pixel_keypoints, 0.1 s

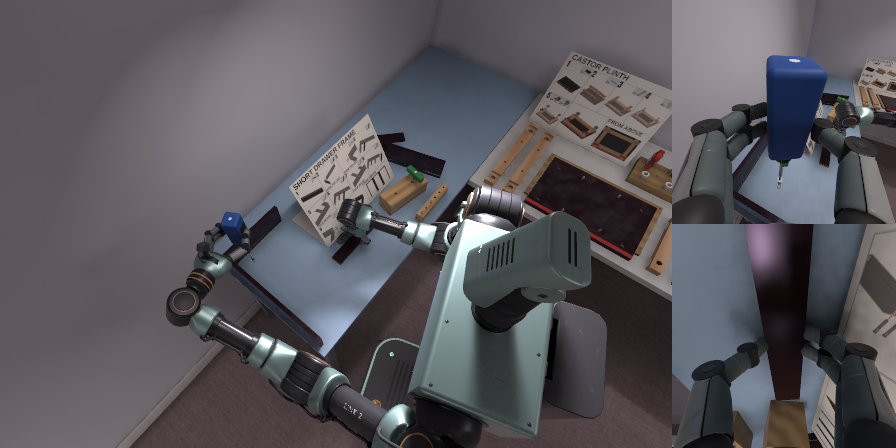R 80 49 1378, 16 36 92, -76 -55 35, 35, tips 0 -25 145, 12 27 146, -12 27 147. L -263 19 957, 31 -70 64, 95 24 -20, 35, tips 0 29 146, 12 -23 144, -12 -23 144. Base. Camera 1253, -4 -48 -87

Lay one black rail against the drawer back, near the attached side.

R517497484524519488516510484t500539478i500467487m500465485 L374565503403515508390511506t500459481i500532484m500533484 B500500500
